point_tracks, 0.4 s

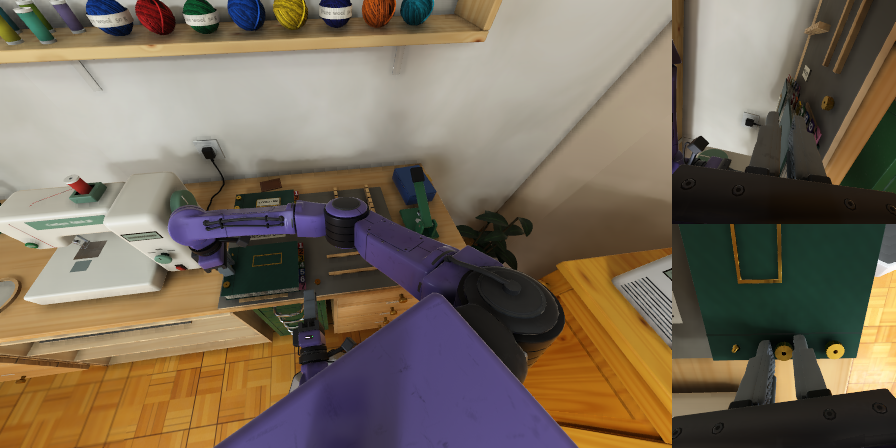R -313 126 652, 0 60 80, 29 77 -57, 22. L -69 193 599, -13 -80 59, 10 58 81, 13. Base. Head -31 54. Camera 1425, 0 -59 -81
0: (208.6, 245.0, 0.555)
1: (227.2, 260.1, 0.664)
2: (227.5, 272.8, 0.640)
10: (312.4, 345.5, 0.529)
11: (310.5, 297.2, 0.613)
12: (308.0, 293.2, 0.586)
base: (0.000, 0.000, 0.000)
head: (-0.546, 0.939)

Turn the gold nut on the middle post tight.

0: (208.5, 245.2, 0.555)
1: (220.7, 265.1, 0.654)
2: (234.1, 267.6, 0.649)
10: (312.4, 345.5, 0.529)
11: (310.5, 297.2, 0.613)
12: (308.1, 293.2, 0.586)
